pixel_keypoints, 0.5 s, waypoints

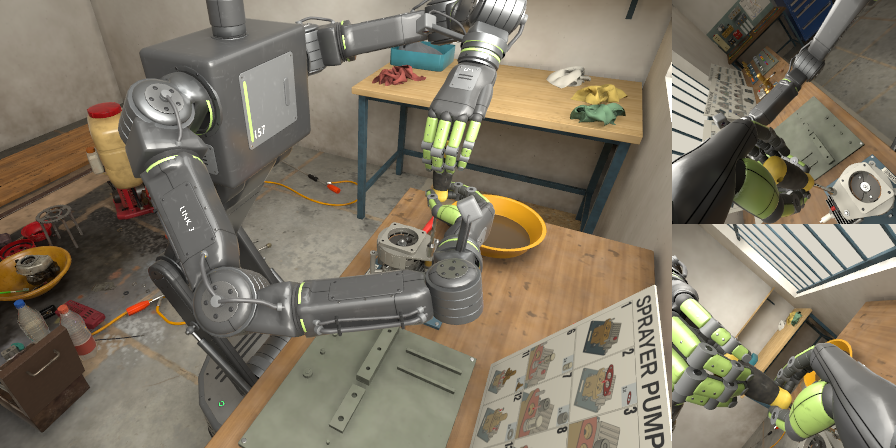R 176 -50 707, -35 -52 78, 94 -19 30, 20, tips 15 27 124, 24 62 126, 7 63 125, -10 43 56, -22 42 51. L 167 -108 676, 2 81 59, 55 -50 67, 46, tips 15 -16 124, 21 -77 126, 4 -78 125, -12 -78 122, -28 -80 109. Base. Camera 1476, -2 -80 -60

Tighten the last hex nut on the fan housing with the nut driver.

R650509499598454502611449496t503529489i497483493m499489495r500500500l500500500 L615283500613384502595411497t500500500i500500500m500500500r500500500l500500500 B500500500
